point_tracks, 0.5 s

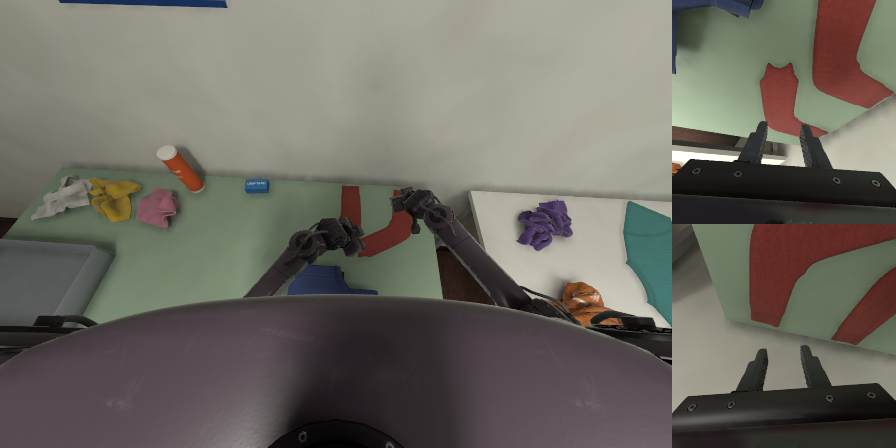R 245 -92 830, 6 -18 98, -97 23 10, 40. L 78 48 756, 43 11 90, -39 -87 29, 40. Base. Head 0 62. Camera 853, 0 -47 -88
0: (409.7, 200.7, 0.713)
1: (409.2, 196.1, 0.827)
2: (392.9, 200.0, 0.833)
10: (343.9, 235.2, 0.649)
11: (354.3, 229.4, 0.765)
12: (361.7, 245.2, 0.747)
base: (0.000, 0.000, 0.000)
head: (0.001, 1.082)

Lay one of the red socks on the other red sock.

0: (414.3, 177.9, 0.747)
1: (414.0, 179.1, 0.863)
2: (398.1, 178.3, 0.867)
10: (354.4, 218.5, 0.673)
11: (366.3, 216.6, 0.786)
12: (374.8, 230.7, 0.762)
